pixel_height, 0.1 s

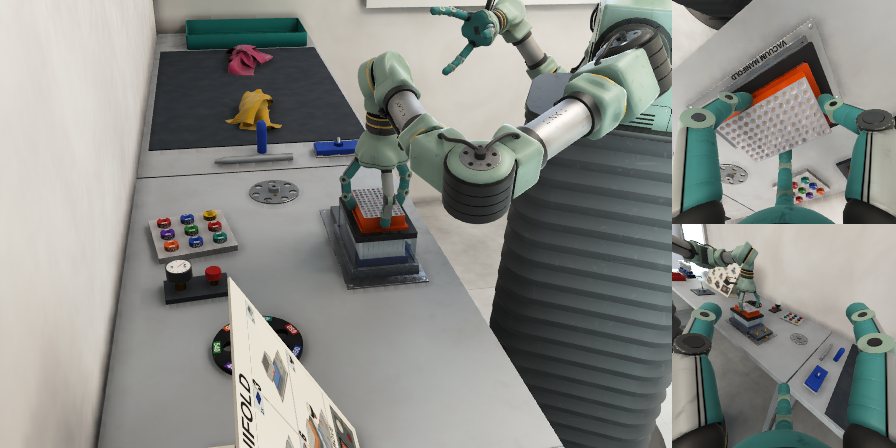R 287 393 1552, -67 7 -74, -69 30 65, 142, tips 0 -82 147, 71 41 147, -71 41 147. L 90 573 1059, 0 100 -1, 18 -1 -98, 81, tips 0 49 147, 43 -22 146, -43 -22 147. Base. Camera 683, 1 50 87, 100 -2 0

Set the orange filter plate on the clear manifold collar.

R455038290500500500500 L377206109500500500502t500502500i502499500m498499500 B500500500
